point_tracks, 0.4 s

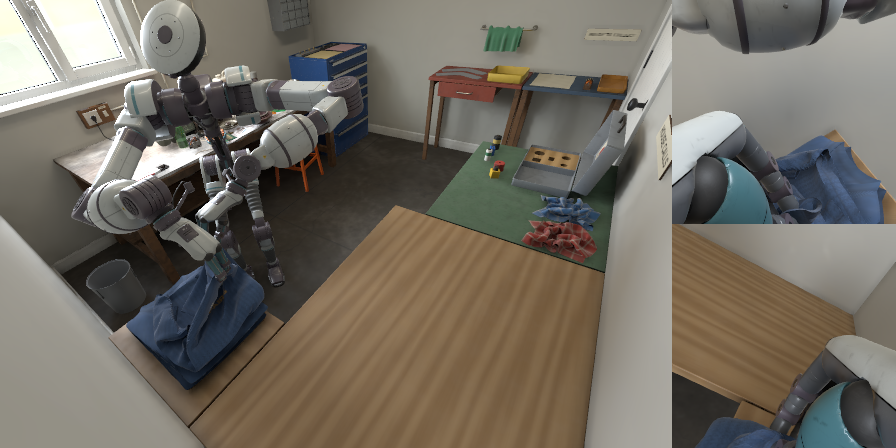R -315 122 850, 15 71 69, 77 35 -53, 2, tips 21 48 152, 29 70 154, 6 73 153. L -385 56 999, -10 90 42, 56 -30 77, 0, tips 22 -49 152, 29 -69 155, 6 -68 153. Base. Camera 797, -8 -77 -63
0: (198.4, 238.0, 0.767)
1: (215.9, 266.4, 0.856)
2: (220.7, 270.0, 0.844)
3: (0.021, 0.048, 0.152)
4: (0.029, 0.070, 0.154)
5: (0.006, 0.073, 0.153)
10: (211.4, 205.6, 0.949)
11: (216.4, 239.4, 1.007)
12: (211.0, 241.6, 0.992)
13: (0.022, -0.049, 0.152)
14: (0.029, -0.069, 0.155)
15: (0.006, -0.068, 0.153)
base: (0.000, 0.000, 0.000)

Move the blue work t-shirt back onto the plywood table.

0: (197.2, 238.0, 0.765)
1: (215.1, 266.7, 0.853)
2: (219.4, 269.8, 0.843)
3: (0.022, 0.053, 0.150)
4: (0.029, 0.066, 0.152)
5: (0.006, 0.071, 0.153)
10: (211.3, 205.2, 0.947)
11: (216.3, 239.1, 1.005)
12: (210.9, 241.3, 0.990)
13: (0.023, -0.057, 0.150)
14: (0.029, -0.063, 0.153)
15: (0.006, -0.067, 0.153)
